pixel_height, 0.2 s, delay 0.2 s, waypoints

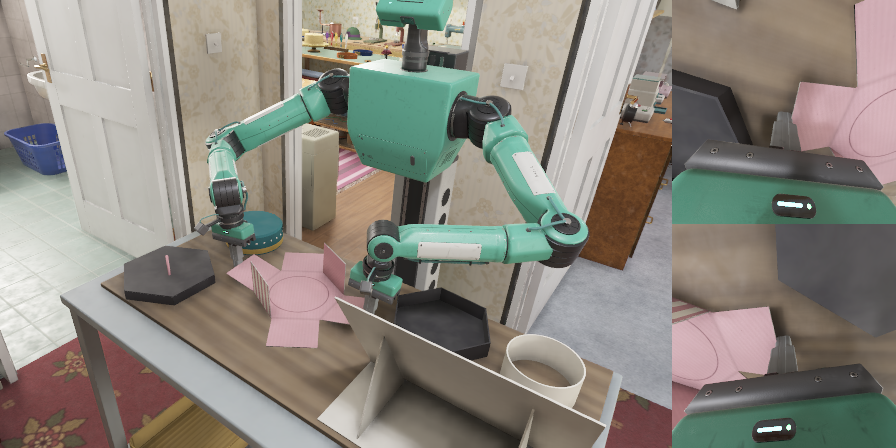R -241 720 1089, 9 99 -5, -86 10 50, 0. L 103 718 885, -8 100 4, -86 -9 51, 0. Base. Camera 753, 2 48 88, 100 -4 0

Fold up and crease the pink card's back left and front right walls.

R235263032498495498501 L365302056508496515500 B500499500
